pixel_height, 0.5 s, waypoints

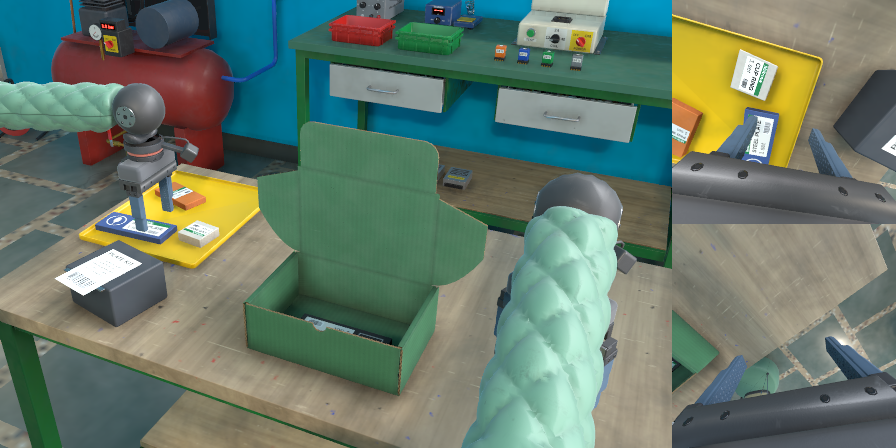R 248 551 626, 0 100 0, 65 0 -76, 110. L -337 631 1149, 1 100 0, -38 0 -93, 72. Base. Camera 707, 0 49 87, 100 -1 0

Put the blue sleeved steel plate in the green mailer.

R543370156500500500500 L132205059501498500500
